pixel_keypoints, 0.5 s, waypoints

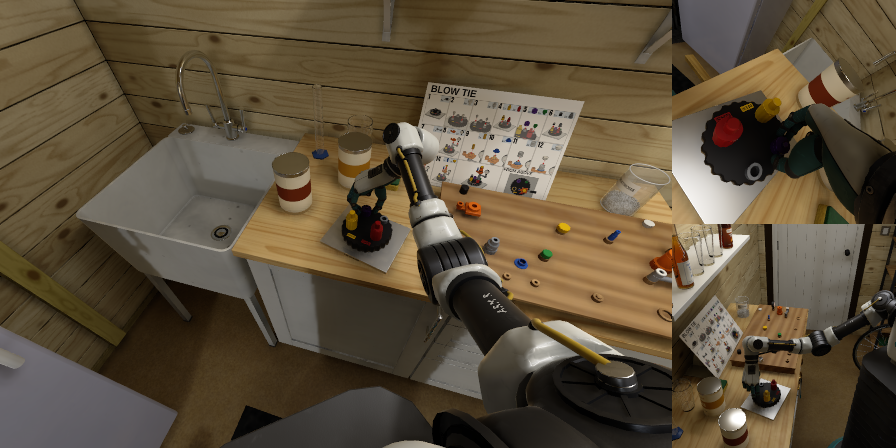R 84 -41 816, 1 66 75, -100 -6 6, 29, tips 15 25 124, 24 69 125, 6 68 125, -10 40 66, -21 39 59. Base. Head -21 48. Camera 1548, 0 -67 -75

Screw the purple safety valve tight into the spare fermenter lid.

R533424500534474505524478495t500507499i500495500m500495499r500500500l500500500 B500500500
